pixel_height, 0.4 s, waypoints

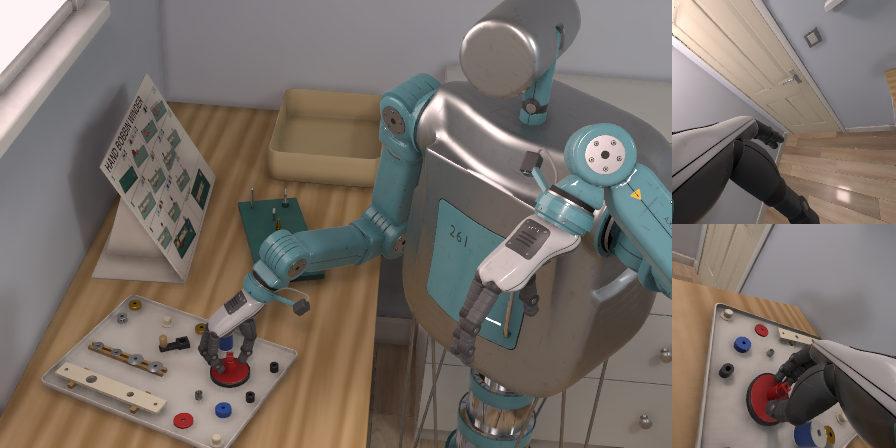R -132 1150 1290, 0 100 0, -93 0 -37, 26, tips 15 26 125, 24 68 126, 6 67 125. L 215 684 839, 0 100 0, 76 0 65, 96, tips 15 12 123, 21 -106 124, 4 -106 125. Base. Camera 1188, 3 55 83, 100 -5 0

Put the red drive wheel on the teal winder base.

R230359037500501501486t500508500i500492500m500493500 L496326503500500500500 B500500501
